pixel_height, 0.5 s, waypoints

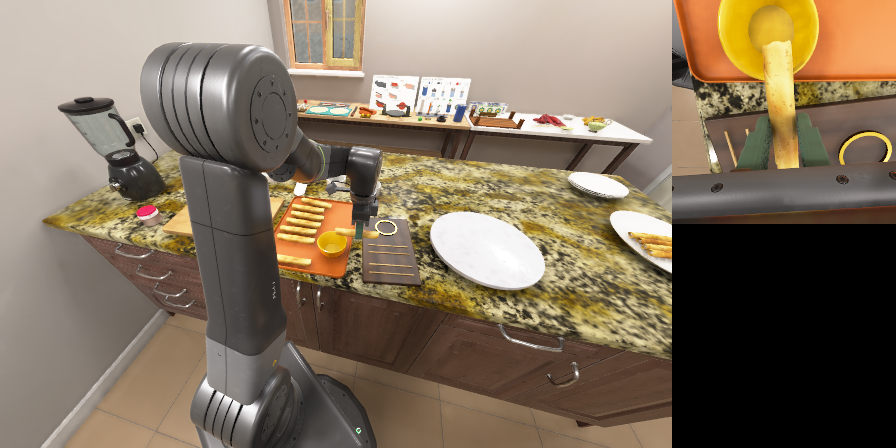R 70 477 494, -1 100 0, 13 0 99, 25. Base. Head -42 42. Camera 643, 0 67 74, 100 0 0

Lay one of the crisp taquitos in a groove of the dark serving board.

R391238137500495500499 B500500500
